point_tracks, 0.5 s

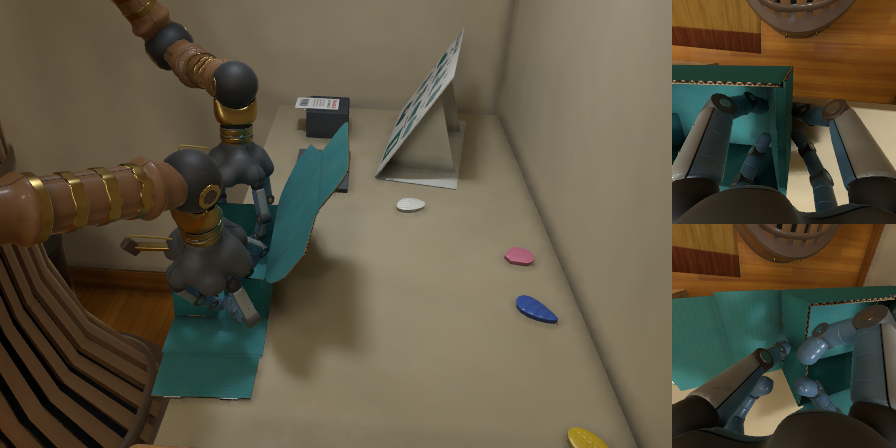R -189 126 1006, -2 64 77, 72 -53 45, 14, tips 0 0 179, 34 0 132, 0 34 132, -34 0 132. L -186 11 1211, -3 91 41, -70 -31 65, 50, tips 0 28 179, 42 -1 179, 1 -41 179, -29 0 179. Base. Camera 689, 3 -85 -53
0: (207.3, 256.5, 0.914)
1: (209.3, 307.0, 0.998)
2: (226.2, 294.7, 1.014)
3: (0.000, 0.000, 0.179)
4: (0.034, 0.000, 0.132)
5: (0.000, 0.034, 0.132)
6: (-0.034, 0.000, 0.132)
10: (237.1, 170.6, 1.162)
11: (228.9, 223.3, 1.234)
12: (250.5, 234.7, 1.189)
13: (0.000, 0.028, 0.179)
14: (0.042, -0.001, 0.179)
15: (0.001, -0.041, 0.179)
16: (-0.029, 0.000, 0.179)
base: (0.000, 0.000, 0.000)

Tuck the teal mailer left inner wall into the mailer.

0: (207.8, 262.9, 0.922)
1: (208.1, 314.0, 1.004)
2: (225.4, 301.8, 1.020)
4: (0.037, -0.004, 0.138)
5: (-0.003, 0.035, 0.138)
10: (239.5, 167.0, 1.179)
11: (230.1, 222.9, 1.239)
12: (251.2, 231.5, 1.193)
14: (0.041, 0.000, 0.179)
15: (0.000, -0.041, 0.179)
16: (-0.018, 0.000, 0.179)
